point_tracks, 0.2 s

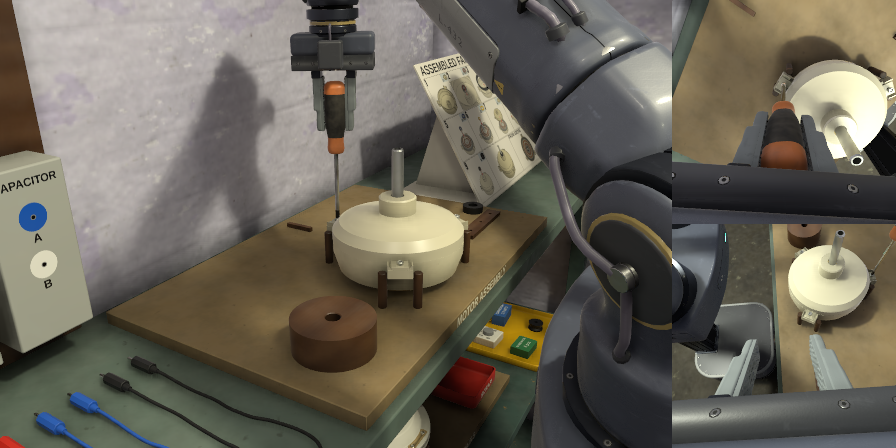R 292 -223 893, -37 89 -27, -83 -19 53, 46. L -1 -146 855, 3 93 36, 99 1 -11, 29. Base. Camera 405, -3 -93 -37
0: (553.5, 8.9, 0.926)
1: (554.2, 73.8, 0.876)
2: (509.4, 71.4, 0.911)
10: (332.0, 32.1, 0.812)
11: (351.6, 120.3, 0.852)
12: (317.5, 120.5, 0.858)
base: (0.000, 0.000, 0.000)

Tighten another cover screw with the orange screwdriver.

0: (553.5, 8.7, 0.926)
1: (554.1, 73.7, 0.876)
2: (509.3, 71.2, 0.911)
10: (332.4, 35.1, 0.812)
11: (341.0, 123.9, 0.851)
12: (329.3, 122.5, 0.862)
